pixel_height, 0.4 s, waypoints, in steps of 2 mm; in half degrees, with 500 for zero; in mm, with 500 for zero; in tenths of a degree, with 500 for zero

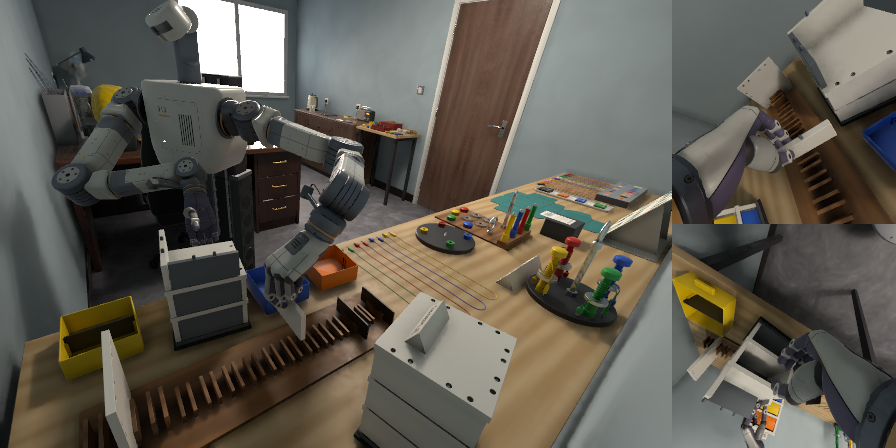R -323 394 676, 47 -1 -88, 0 100 -1, 27, tips 15 26 124, 21 68 125, 4 68 126, -12 69 122, -28 70 109. L -62 385 452, 1 100 0, 82 -1 57, 6, tips 15 -36 125, 21 -57 126, 4 -57 125, -10 -40 66, -21 -39 59. Base. Camera 1314, 4 44 90, 100 -8 0

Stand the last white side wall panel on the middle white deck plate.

R196234460500500500501t500499500i500501500m500500500r500500500l500500500 L247227510499511500494t500492498i499505498m500504498r500500500l500500500 B500500500
